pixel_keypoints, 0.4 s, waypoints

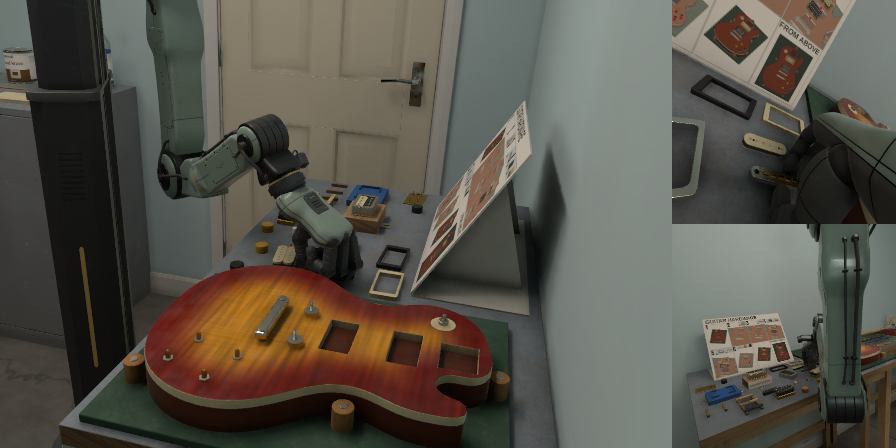R -19 94 1051, -5 92 39, 84 25 -48, 10, tips 22 36 129, 24 77 131, 8 52 89, -14 48 80. Base. Camera 498, 5 -92 -39

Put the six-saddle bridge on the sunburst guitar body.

R491487502482579500494584503t500505500i500496500m500501499r500500500 B500500500
